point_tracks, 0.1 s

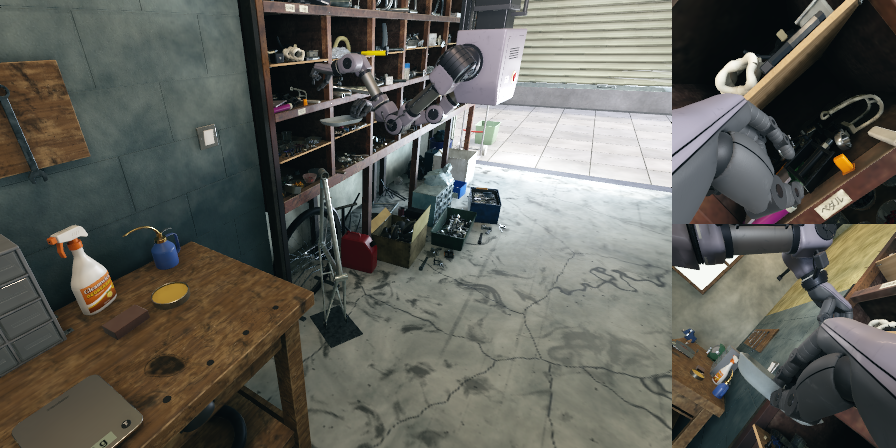R 104 -537 1769, -56 81 -20, -38 -47 -80, 0, tips 16 43 124, 21 55 126, 5 55 125, -11 53 122, -29 50 110. L -94 -644 1631, -50 59 63, 66 73 -16, 13, tips 15 -27 124, 22 -66 125, 5 -44 74, -11 -40 66, -27 -38 60. Base. Camera 709, -3 -88 -47
0: (368.6, 98.4, 1.793)
1: (356.4, 117.4, 1.777)
2: (355.0, 114.6, 1.761)
3: (0.016, 0.043, 0.124)
4: (0.021, 0.055, 0.126)
5: (0.005, 0.055, 0.125)
6: (-0.011, 0.053, 0.122)
7: (-0.029, 0.050, 0.110)
10: (327.5, 61.2, 1.555)
11: (317.1, 86.4, 1.629)
12: (312.4, 81.5, 1.634)
13: (0.015, -0.027, 0.124)
14: (0.022, -0.066, 0.125)
15: (0.005, -0.044, 0.074)
16: (-0.011, -0.040, 0.066)
17: (-0.027, -0.038, 0.060)
base: (0.000, 0.000, 0.000)

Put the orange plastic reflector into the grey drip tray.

0: (368.4, 98.4, 1.793)
1: (356.2, 117.3, 1.776)
2: (354.8, 114.5, 1.760)
3: (0.019, 0.066, 0.113)
4: (0.019, 0.035, 0.117)
5: (0.005, 0.049, 0.123)
6: (-0.011, 0.049, 0.120)
7: (-0.029, 0.051, 0.110)
10: (327.2, 61.1, 1.554)
11: (316.9, 86.3, 1.628)
12: (312.2, 81.4, 1.633)
14: (0.022, -0.067, 0.125)
16: (-0.011, -0.040, 0.067)
17: (-0.027, -0.037, 0.060)
base: (-0.001, -0.004, -0.009)
